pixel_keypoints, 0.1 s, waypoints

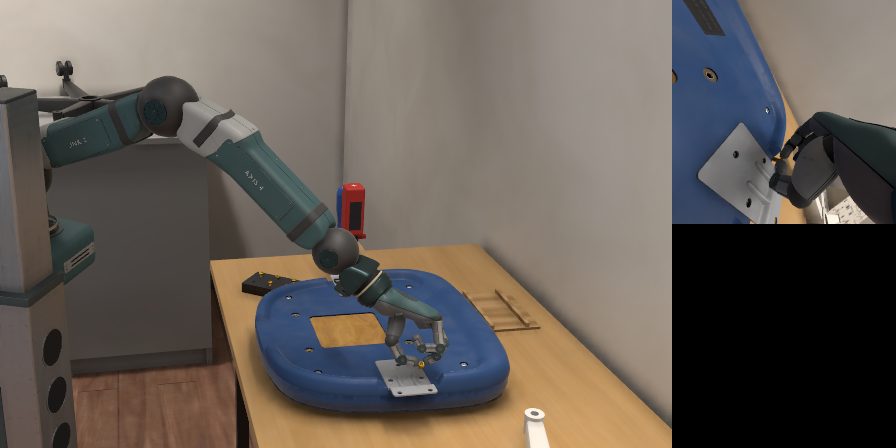R 141 232 1420, 15 99 -6, 99 -15 8, 0, tips 18 34 106, 19 55 108, 7 43 70. Base. Camera 787, 3 -94 -34

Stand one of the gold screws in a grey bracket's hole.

R569602512581711499592707501t500501500i500500499m500500500 B500500500
